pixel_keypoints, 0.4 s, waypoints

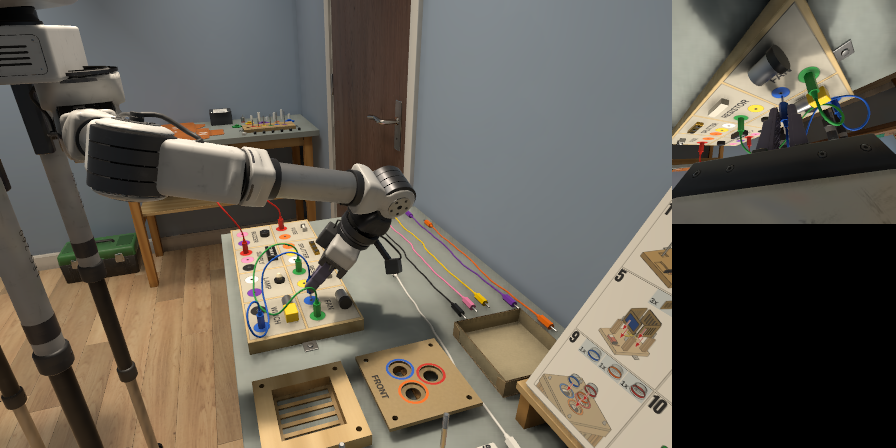R -39 105 761, -55 69 47, -23 41 -88, 12. Base. Camera 1285, -3 -90 -43

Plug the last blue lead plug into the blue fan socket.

R515526508479587500476597514
